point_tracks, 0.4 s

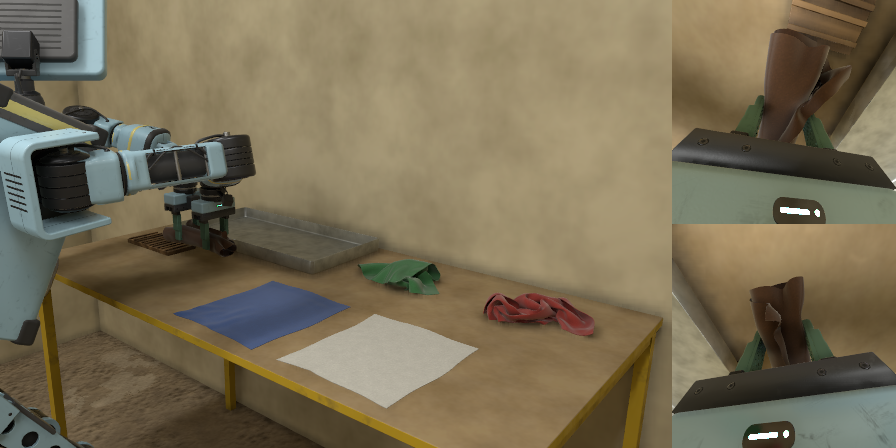R -325 50 1706, -1 97 26, -65 19 -74, 50. L -416 27 1780, 0 97 25, 65 -19 74, 50. Base. Camera 1366, 1 -97 -26
0: (212.2, 198.1, 1.676)
1: (224.2, 238.9, 1.732)
2: (203.7, 244.4, 1.681)
10: (184.3, 190.6, 1.750)
11: (196.9, 230.0, 1.806)
12: (176.5, 235.1, 1.754)
base: (0.000, 0.000, 0.000)

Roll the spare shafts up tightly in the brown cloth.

0: (212.2, 198.0, 1.674)
1: (223.9, 238.9, 1.729)
2: (204.7, 244.3, 1.681)
10: (184.0, 190.2, 1.749)
11: (196.0, 229.8, 1.804)
12: (176.9, 234.5, 1.756)
base: (0.012, 0.013, 0.000)
